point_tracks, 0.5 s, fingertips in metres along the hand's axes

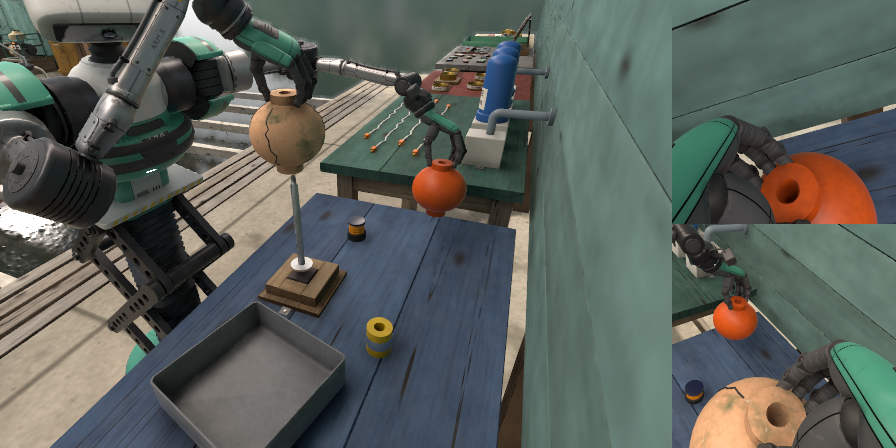R -93 -234 677, 1 64 77, 100 -7 5, 44, tips 16 18 124, 20 77 126, 4 77 126, -12 69 122, -28 72 109. L 279 -162 993, -4 97 25, -97 -9 21, 44, tips 16 -18 124, 22 -78 125, 4 -76 126, -12 -69 122, -28 -71 109. Base. Camera 1335, -3 -85 -53
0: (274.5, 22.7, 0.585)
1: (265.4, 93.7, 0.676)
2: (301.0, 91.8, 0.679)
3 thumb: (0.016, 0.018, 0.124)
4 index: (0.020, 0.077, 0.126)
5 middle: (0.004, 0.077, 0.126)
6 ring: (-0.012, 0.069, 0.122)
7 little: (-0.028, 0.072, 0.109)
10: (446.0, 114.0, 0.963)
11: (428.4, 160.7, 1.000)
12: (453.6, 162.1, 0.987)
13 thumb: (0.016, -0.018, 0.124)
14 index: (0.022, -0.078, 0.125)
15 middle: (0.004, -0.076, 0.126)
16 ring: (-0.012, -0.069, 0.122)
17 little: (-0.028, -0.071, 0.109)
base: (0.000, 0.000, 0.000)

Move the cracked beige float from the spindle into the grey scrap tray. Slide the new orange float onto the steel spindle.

0: (260.0, 37.6, 0.543)
1: (258.4, 110.5, 0.636)
2: (287.3, 109.4, 0.636)
3 thumb: (0.020, 0.053, 0.113)
4 index: (0.020, 0.051, 0.119)
5 middle: (0.005, 0.066, 0.123)
6 ring: (-0.012, 0.070, 0.122)
10: (429.0, 100.7, 0.907)
11: (412.6, 150.3, 0.946)
12: (432.7, 152.1, 0.931)
13 thumb: (0.019, -0.054, 0.113)
14 index: (0.020, -0.055, 0.120)
15 middle: (0.005, -0.061, 0.122)
17 little: (-0.027, -0.071, 0.109)
